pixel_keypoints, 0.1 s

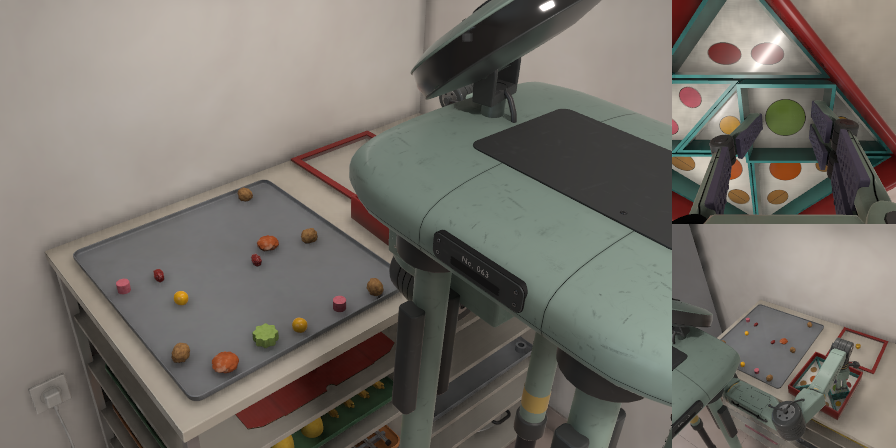R 259 -58 1562, 1 83 56, 98 9 -15, 55. Base. Camera 868, -1 -83 -55

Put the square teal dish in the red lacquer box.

R619392502595461502632465501 B500500500
